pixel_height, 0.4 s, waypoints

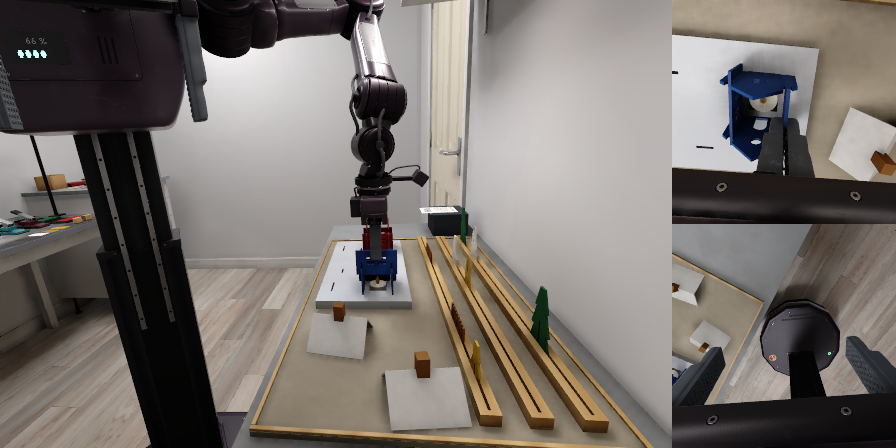R -166 -29 253, 0 100 0, -89 0 -45, 110. L 64 234 600, 0 100 0, -13 0 -99, 2. Base. Camera 349, -2 27 96, 100 7 0

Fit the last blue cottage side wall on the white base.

R109107378500500500500 L376260096500500500499 B500500500
